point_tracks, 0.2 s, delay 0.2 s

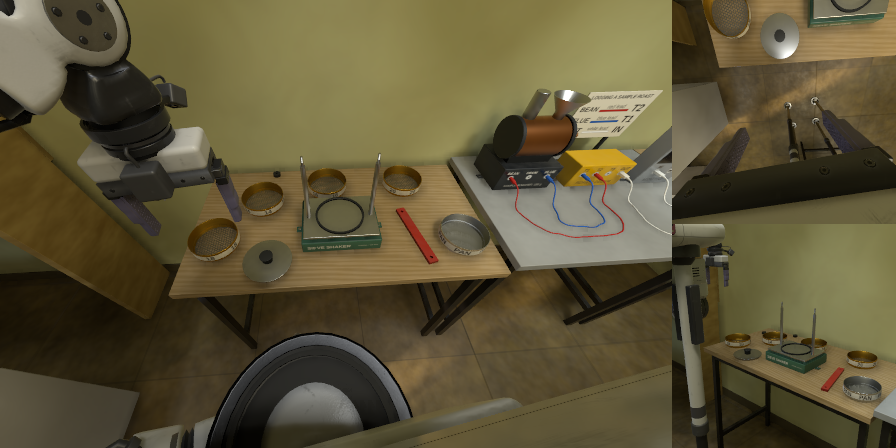R -201 -8 344, 0 64 77, 97 -18 15, 102. Base. Camera 674, 0 -64 -77
0: (142.5, 141.5, 0.252)
1: (147.2, 225.1, 0.335)
2: (238.1, 210.3, 0.353)
base: (0.000, 0.000, 0.000)

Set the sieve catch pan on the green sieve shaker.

0: (238.0, 159.6, 0.298)
1: (244.6, 227.6, 0.383)
2: (277.3, 217.5, 0.397)
